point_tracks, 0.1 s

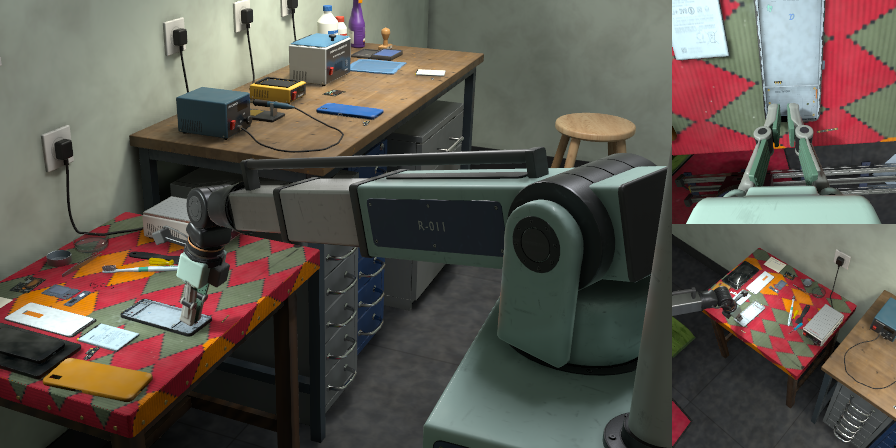R -259 161 1576, -25 84 49, 46 -34 82, 8. Base. Camera 797, 0 -92 -39
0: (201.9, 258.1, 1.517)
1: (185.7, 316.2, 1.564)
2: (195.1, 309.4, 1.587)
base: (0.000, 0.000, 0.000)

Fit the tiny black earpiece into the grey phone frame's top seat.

0: (201.7, 261.7, 1.520)
1: (186.0, 320.0, 1.567)
2: (195.4, 313.2, 1.590)
